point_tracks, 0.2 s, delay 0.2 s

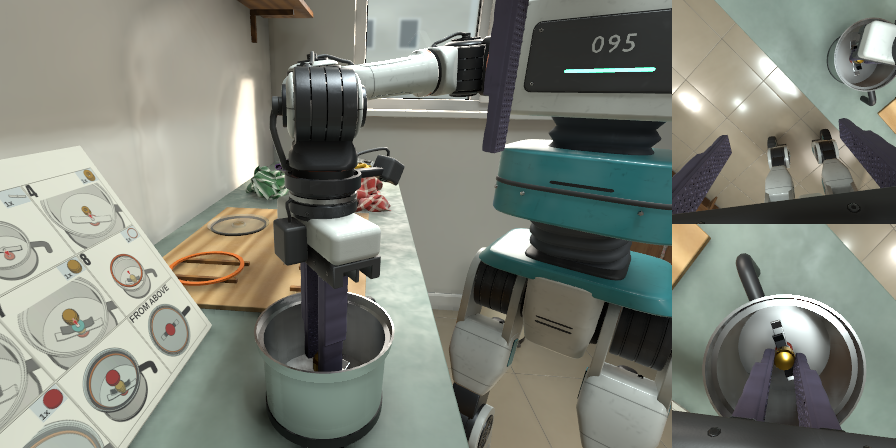R -14 142 405, -1 94 34, 48 30 -82, 24. L 184 -56 262, -1 94 33, -75 -23 62, 128. Base. Camera 334, 1 -94 -33
0: (322.0, 252.4, 0.364)
1: (313.2, 341.5, 0.423)
2: (331.3, 365.1, 0.387)
10: (644.5, -58.6, 0.222)
11: (489.4, 135.4, 0.308)
12: (744.9, 156.7, 0.216)
base: (0.000, 0.000, 0.000)

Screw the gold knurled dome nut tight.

0: (322.7, 253.5, 0.364)
1: (326.4, 348.5, 0.413)
2: (318.8, 359.7, 0.395)
10: (644.9, -58.1, 0.222)
11: (489.6, 135.8, 0.308)
12: (745.4, 157.4, 0.216)
base: (0.000, 0.000, 0.001)
